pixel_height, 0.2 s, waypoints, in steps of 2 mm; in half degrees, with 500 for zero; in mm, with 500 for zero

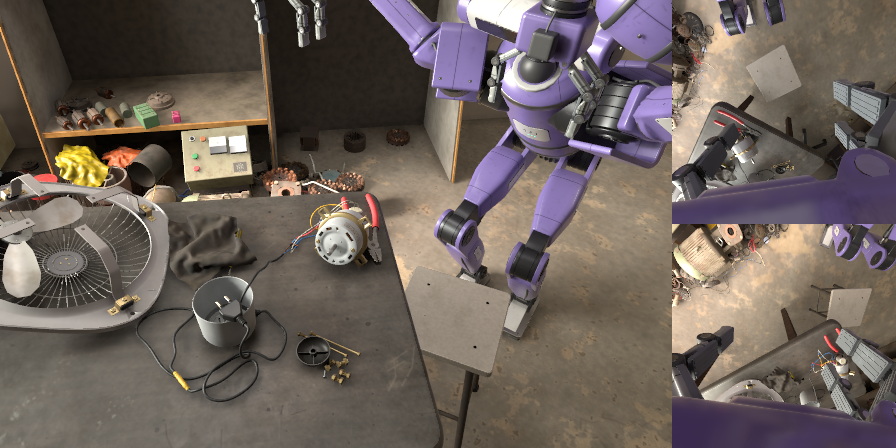R -104 437 1078, 6 99 -10, 79 -11 -61, 128. L 320 427 741, 0 100 0, 78 0 -62, 128. Camera 1433, 0 67 74, 100 0 0

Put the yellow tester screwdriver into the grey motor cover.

R271056478495496496501 L532112503500500500500
